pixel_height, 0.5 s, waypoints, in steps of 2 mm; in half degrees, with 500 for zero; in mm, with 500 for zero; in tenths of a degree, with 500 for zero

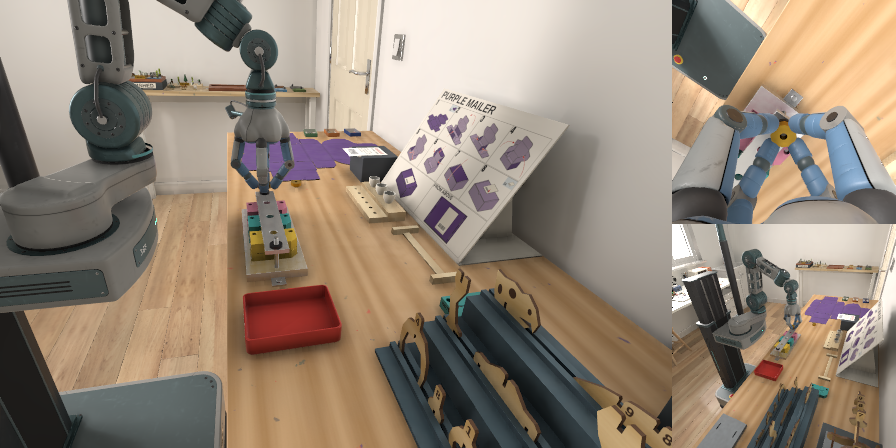R -142 300 768, 0 100 0, 99 0 12, 22, tips 0 -21 157, 21 0 157, 0 20 157, -21 0 157. Base. Camera 1186, 2 46 89, 100 -5 0

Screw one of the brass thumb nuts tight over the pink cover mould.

R263181442500631500485t500508496i486500493m500485493r514500493 B500500500
